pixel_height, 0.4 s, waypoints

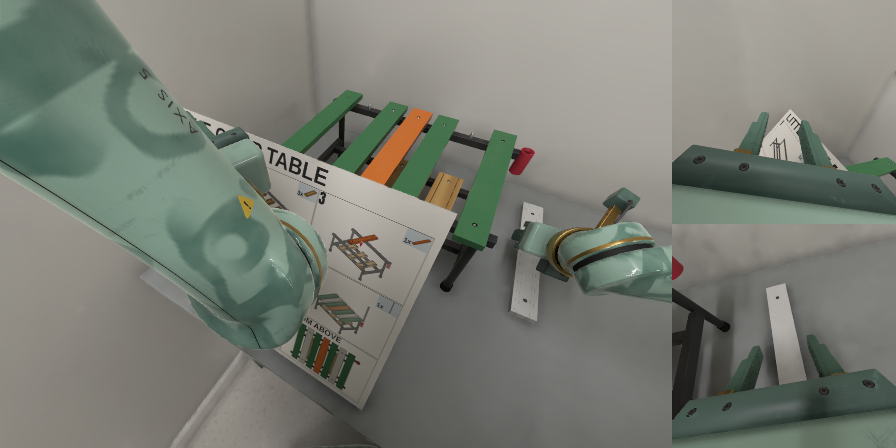R 371 412 289, 31 72 62, 89 1 -46, 62. L -178 163 253, -62 -1 79, 79 -1 62, 43. Base. Camera 457, 0 78 63, 100 0 0

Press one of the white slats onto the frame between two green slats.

R530250018500500500500 L164132294 B500500500
